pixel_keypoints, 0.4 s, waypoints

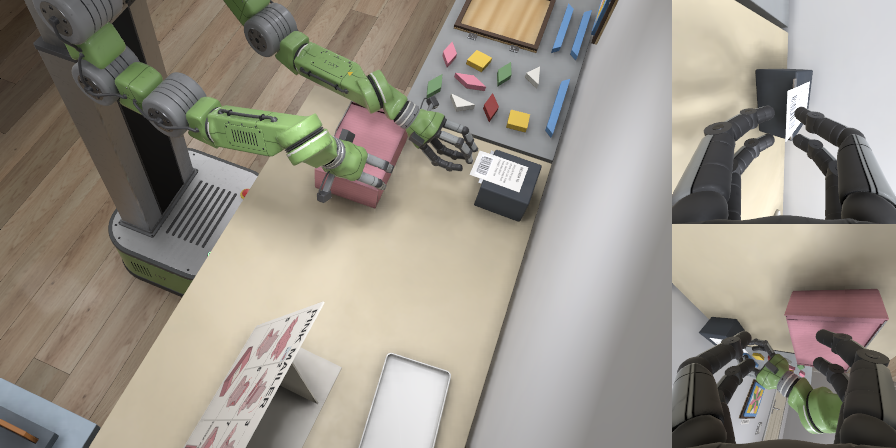R 61 -109 1276, 46 14 88, -82 -31 48, 72, tips 19 -44 146, 18 44 146, -18 44 147, -18 -44 147. L 290 -151 1398, 82 55 18, 41 -33 -85, 22, tips 18 19 147, 18 -19 146, -18 -19 146, -18 19 146. Base. Camera 1179, 2 -53 -85

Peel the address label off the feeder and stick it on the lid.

R502400500549430499509411501t500500500i500500500m500501500r500500500 L598361499646400496633413500t500500500i500500500m500500500
